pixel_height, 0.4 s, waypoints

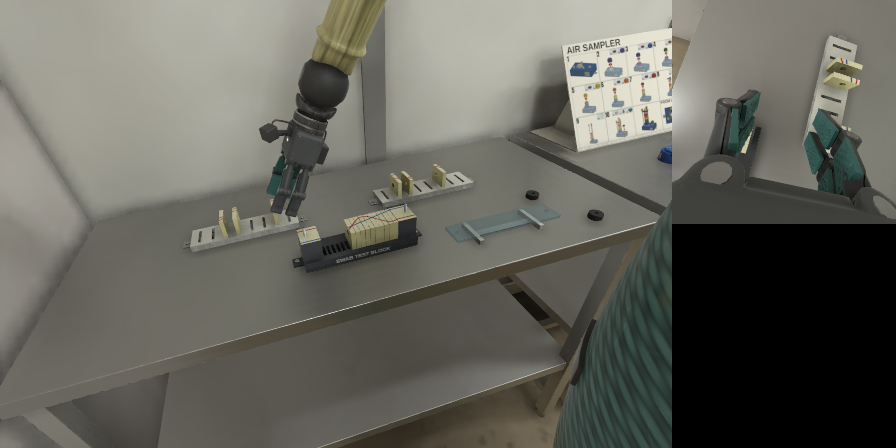R -140 333 586, -46 88 -13, -26 1 97, 66. Base. Camera 457, -5 57 82, 100 10 0

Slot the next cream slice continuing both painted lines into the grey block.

R215193120500500501500 B500500500
